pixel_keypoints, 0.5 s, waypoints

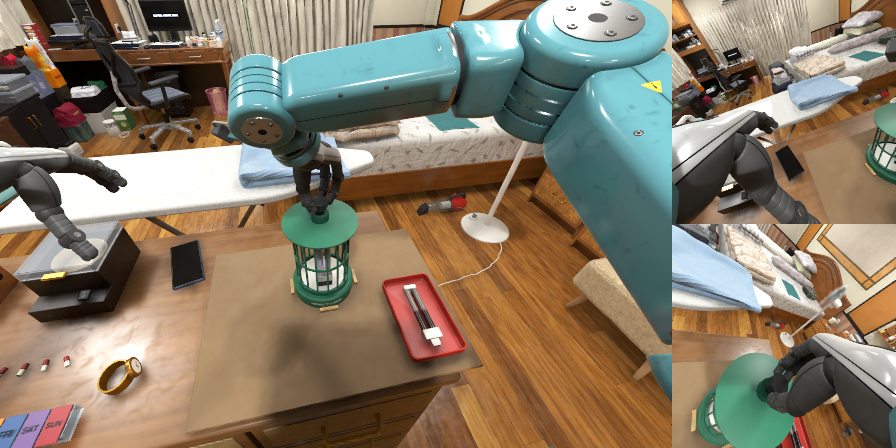R -29 -41 482, -1 75 66, 58 -54 61, 24, tips 14 26 124, 24 64 125, 6 65 125. L -304 -11 366, 37 60 71, 34 63 -70, 96, tips 14 27 114, 21 -121 115, 4 -122 116. Base. Head -17 42. Camera 538, 0 -75 -67

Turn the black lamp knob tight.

R479368501475469519490462485t505515496i498492498m500496499 L164380504264528508284453499t500500500i500501500m500500500 B500500500 E505500
